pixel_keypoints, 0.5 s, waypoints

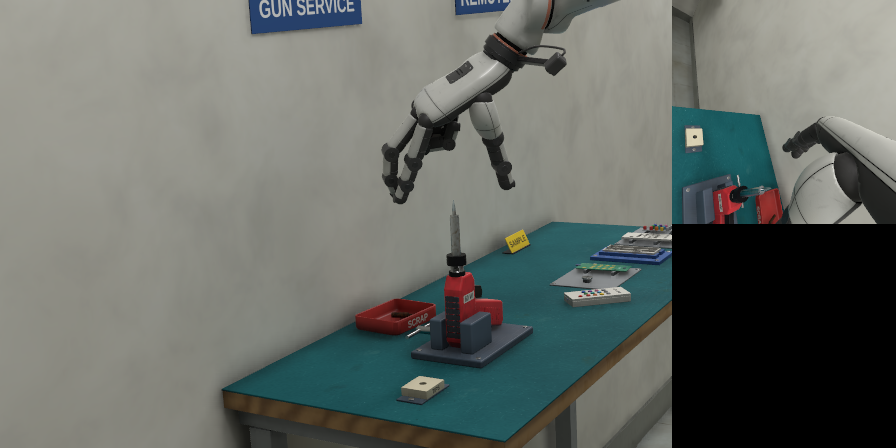R 171 -59 1571, 4 89 44, -99 10 -10, 136, tips 22 -15 175, 33 147 178, 9 148 178, -14 57 94, -30 56 84. Base. Camera 1305, -7 -98 -20

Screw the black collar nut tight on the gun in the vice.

R616329510652439509576455492t500520501i501483500m500477499r500500500l500500500
